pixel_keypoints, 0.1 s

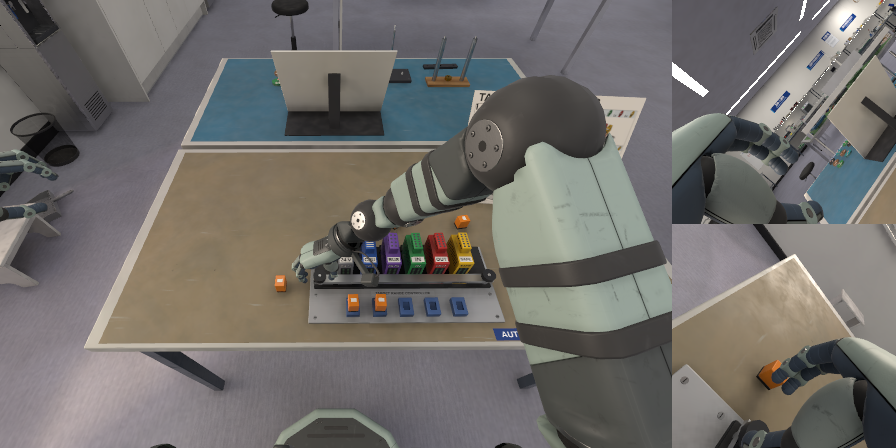R -38 110 636, 0 60 80, -100 0 0, 43, tips 12 12 105, 20 67 105, 5 68 105, -8 33 55. L -417 -47 426, 22 -2 98, -27 96 8, 34, tips 13 -16 104, 20 -63 105, 5 -63 105, -8 -34 55. Base. Head 0 53. Camera 1494, 0 -61 -80

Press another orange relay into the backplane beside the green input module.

R452523514475569513442569513t500500500i500500500m500500500r500500500 L105435500202479500210419499t500500500i501500500m500500500r500500500 B500500500
